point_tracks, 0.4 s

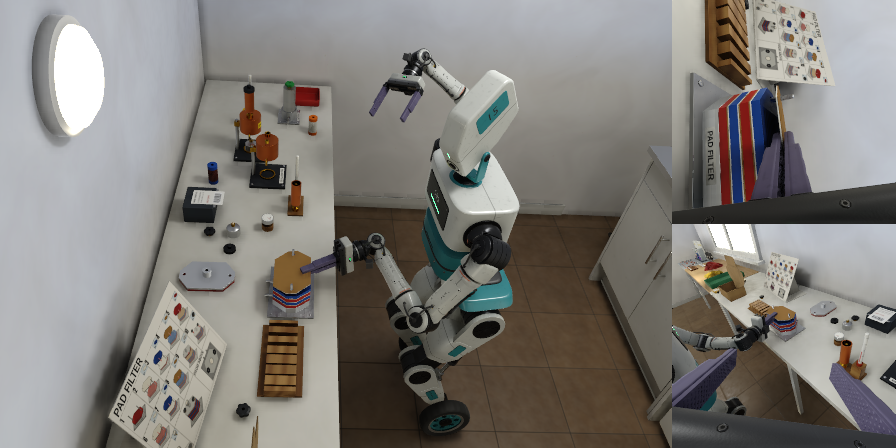R 185 -389 2154, -49 84 -23, -74 -26 62, 128. L -101 153 1954, -90 33 -28, -6 -73 -68, 3. Base. Camera 1553, 7 -73 -68
0: (402.4, 87.3, 2.181)
1: (403.6, 117.0, 2.108)
2: (370.7, 110.8, 2.200)
10: (337.1, 257.3, 1.987)
11: (303.4, 267.8, 1.946)
12: (304.1, 272.6, 1.962)
base: (0.000, 0.000, 0.000)

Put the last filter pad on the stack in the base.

10: (337.0, 257.2, 1.987)
11: (303.0, 266.6, 1.942)
12: (304.4, 274.5, 1.968)
